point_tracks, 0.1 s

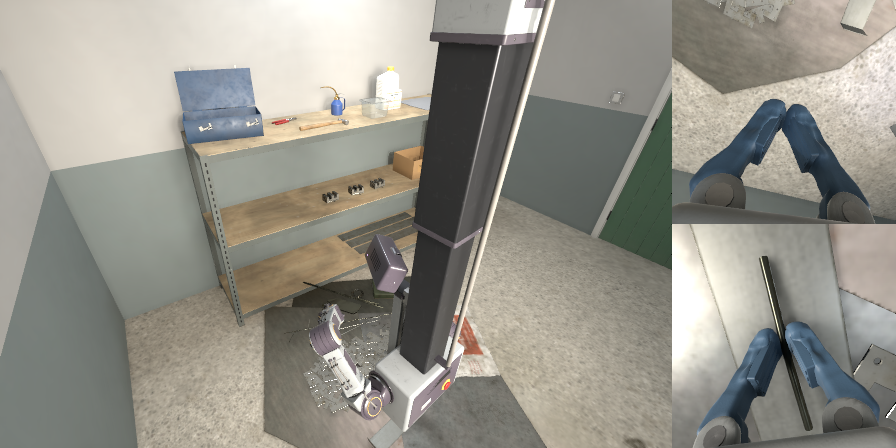R 375 980 1724, -29 91 29, -64 -41 65, 4. L -20 511 1417, 7 81 58, 63 41 -66, 0. Base. Camera 1770, -1 -85 -53
0: (415.8, 394.7, 1.689)
1: (409.3, 414.2, 1.716)
2: (405.7, 410.6, 1.732)
10: (327.9, 325.3, 1.348)
11: (331.8, 344.8, 1.410)
12: (328.9, 341.8, 1.423)
base: (0.000, 0.000, 0.000)

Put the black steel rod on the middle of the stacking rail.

0: (415.7, 395.0, 1.689)
1: (408.9, 414.1, 1.718)
2: (405.9, 411.1, 1.731)
10: (327.8, 325.3, 1.347)
11: (331.7, 344.9, 1.410)
12: (328.8, 341.8, 1.423)
